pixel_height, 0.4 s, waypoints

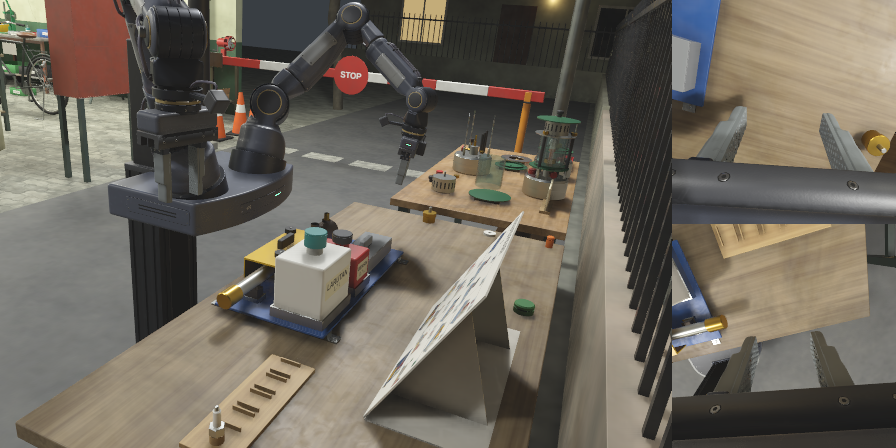R -216 255 793, 0 100 0, -57 0 -82, 48. L 216 404 1519, -14 99 3, 23 0 97, 67. Base. Camera 592, 3 35 94, 100 -7 0

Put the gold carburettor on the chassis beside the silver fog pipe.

R180189336 L423177158501462504500 B500500500
